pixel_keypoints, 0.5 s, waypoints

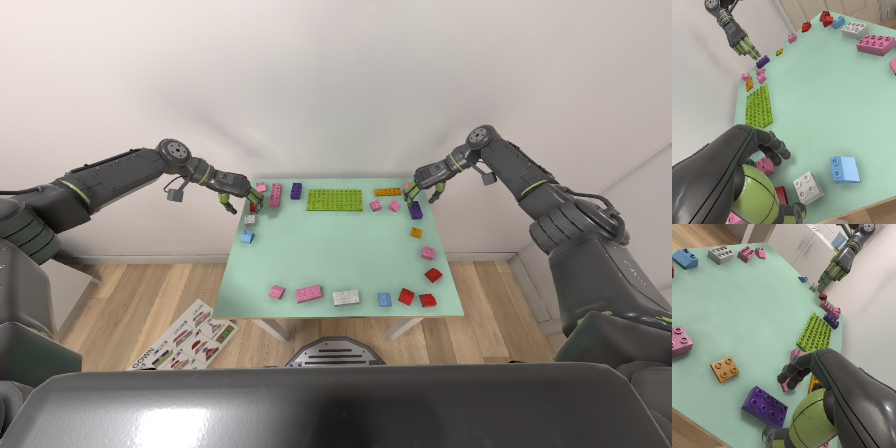R 268 -74 707, 0 57 82, -100 6 -4, 54, tips 15 12 124, 24 81 125, 6 81 125, -10 40 66, -22 39 60. L -274 -45 679, 2 57 82, -99 12 -7, 54, tips 15 -12 124, 24 -81 126, 6 -81 125, -10 -40 66, -22 -39 59. Base. Head -1 55. Camera 1347, 0 -57 -82

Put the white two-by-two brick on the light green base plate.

R597421501593463500573465501t500499500i500500500m500499500r500500501l500500501 L398450555403492548423488548t500493500i500508500m500509500r500500500l500500500 E499499
